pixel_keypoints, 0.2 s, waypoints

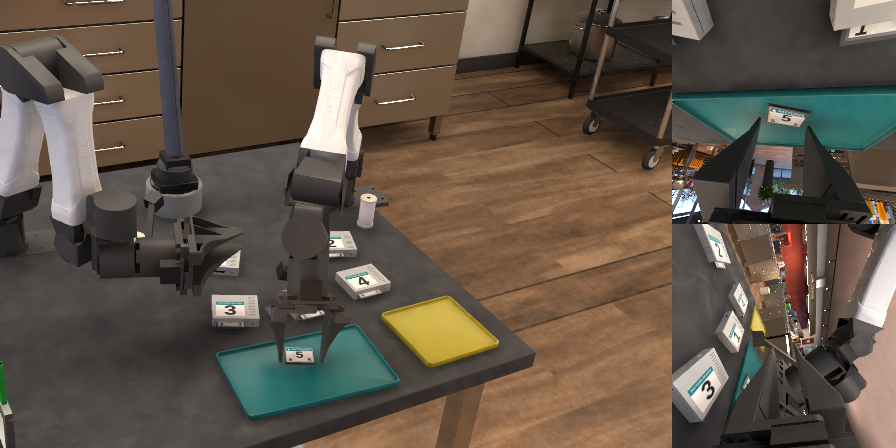R -151 22 1377, 97 -2 23, 10 -86 -50, 24. L -50 186 1330, -4 100 0, 99 4 15, 56. Camera 857, 11 -85 -51

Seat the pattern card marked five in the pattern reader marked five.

R316522500397537499399504501 L468569498492693500436693499
